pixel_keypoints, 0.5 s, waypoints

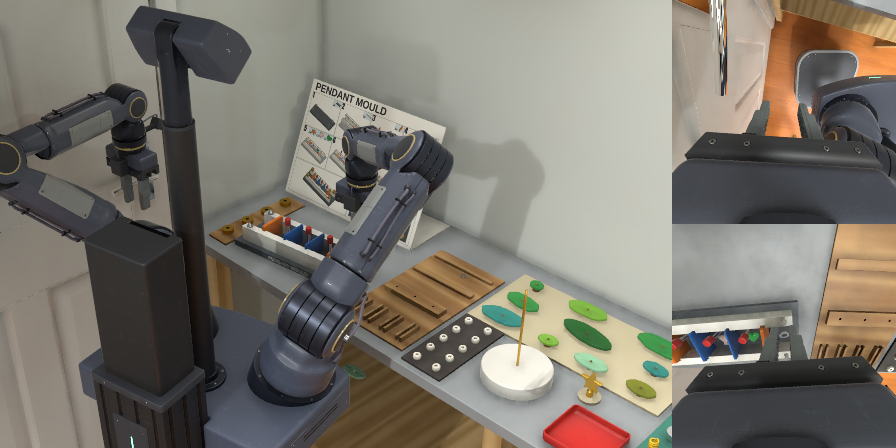R 56 20 2161, 0 86 52, 79 32 -53, 14. L -421 -51 2056, 0 85 52, 79 32 -53, 40. Camera 1236, 0 -85 -52

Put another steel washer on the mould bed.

R524446502521513500528518504 L295387500312470499291455501
